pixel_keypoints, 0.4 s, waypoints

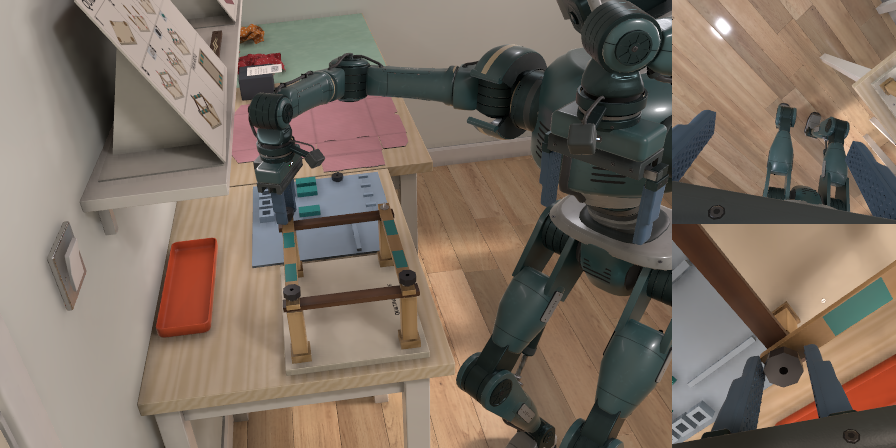R -96 -23 1291, 9 83 55, -31 54 -78, 35. L 302 -13 788, 8 83 55, -65 -37 66, 110. Base. Camera 840, -8 -83 -55

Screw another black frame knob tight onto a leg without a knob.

R441397500444470499455489500 L769340500 B500500500
